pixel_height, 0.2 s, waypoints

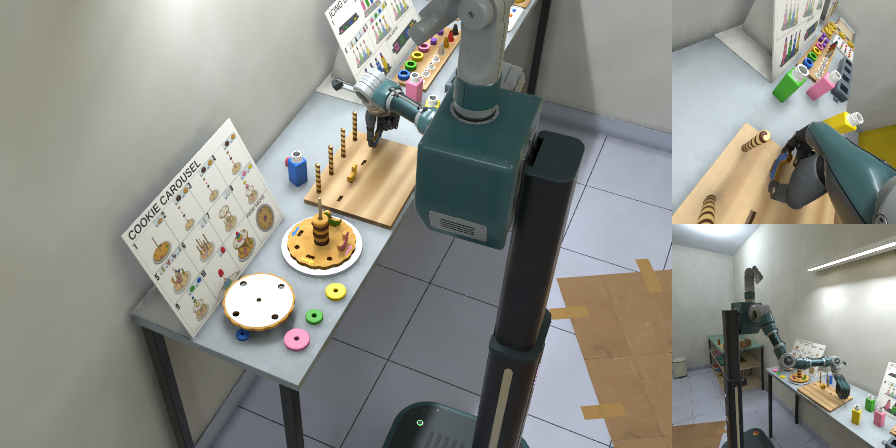R 72 1485 1765, -9 98 -20, 42 22 88, 25, tips 15 19 124, 15 75 125, 6 43 72, -10 40 64, -21 39 58. Base. Camera 1530, -2 72 70, 100 2 0

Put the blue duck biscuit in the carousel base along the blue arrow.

R374133060500499500485t501520496i502480496m500500497r500500497l501500497
